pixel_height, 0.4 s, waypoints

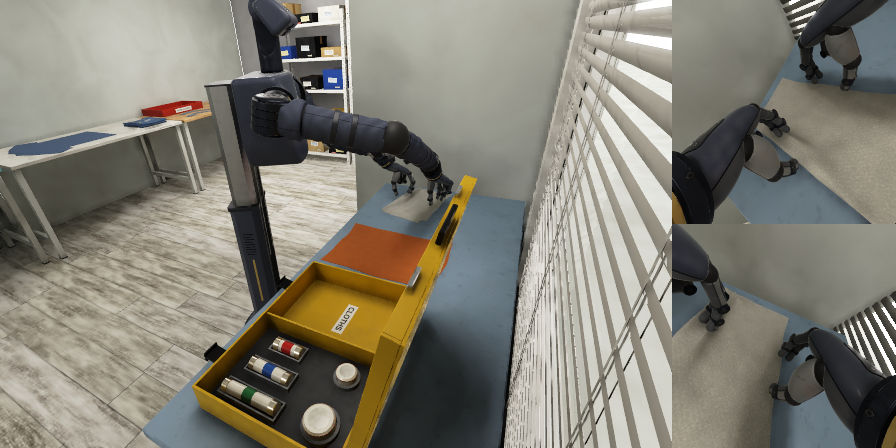R 359 584 1218, -2 100 5, 75 -1 66, 45, tips 15 17 124, 24 77 126, 6 77 125, -10 40 66, -22 39 59. L 247 583 1312, 5 99 -13, -95 1 -31, 45, tips 15 -17 124, 24 -77 125, 7 -77 125, -10 -40 66, -21 -39 59. Base. Camera 622, -3 48 88, 100 7 0

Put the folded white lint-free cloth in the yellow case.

R432203011504496503501t500500500i500500500m500500500r500500499l500501500 L403197010500499500499t500500500i500500500m500500500r500500500l500500499 B500500500
